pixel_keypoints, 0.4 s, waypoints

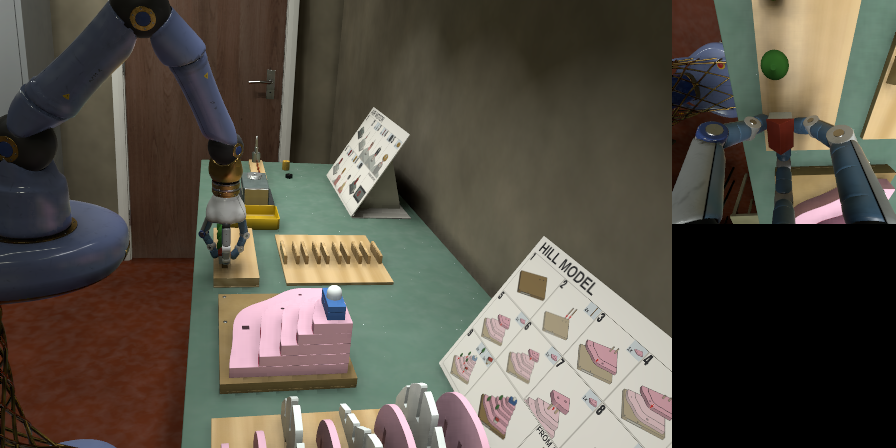R -248 71 1303, -7 92 38, 94 19 -28, 25, tips 0 -26 145, 15 9 146, -16 9 145. Base. Camera 617, 9 -93 -36

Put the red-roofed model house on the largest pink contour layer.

R387450458385527458396529462t500508497i489491494m509497496 B500500500
